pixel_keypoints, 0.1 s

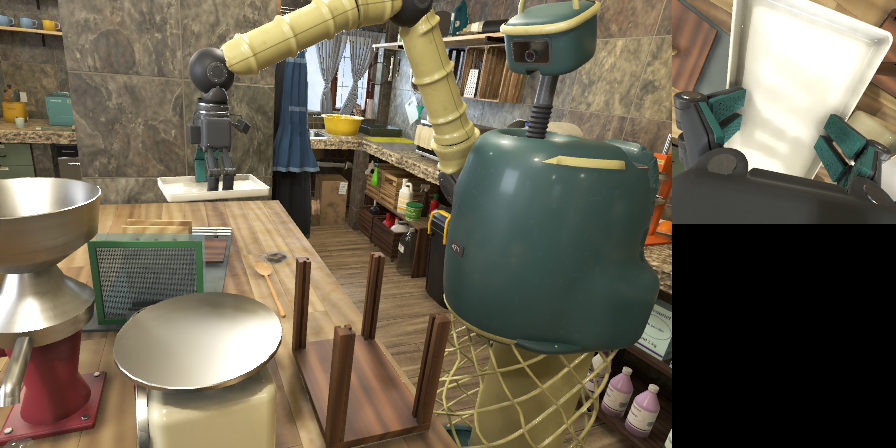R -260 -79 874, -9 94 34, 50 34 -80, 104. Base. Camera 557, 8 -94 -34

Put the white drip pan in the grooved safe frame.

R391364461381440464404465460 B500500500
